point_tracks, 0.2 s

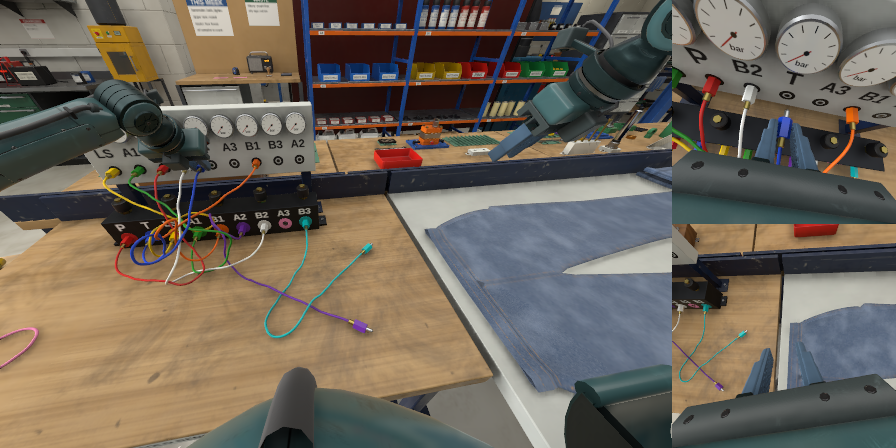R 305 -131 402, -20 35 92, 92 -26 30, 32. L -331 -143 546, -9 15 98, 99 -9 10, 18. Base. Camera 454, 0 -77 -63
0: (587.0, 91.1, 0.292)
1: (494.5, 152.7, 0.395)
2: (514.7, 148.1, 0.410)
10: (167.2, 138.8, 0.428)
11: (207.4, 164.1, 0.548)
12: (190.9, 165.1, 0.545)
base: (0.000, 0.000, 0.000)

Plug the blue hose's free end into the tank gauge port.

0: (587.2, 91.1, 0.292)
1: (494.6, 152.7, 0.394)
2: (514.8, 148.1, 0.410)
10: (175.4, 144.3, 0.454)
11: (208.1, 167.6, 0.573)
12: (199.8, 168.1, 0.571)
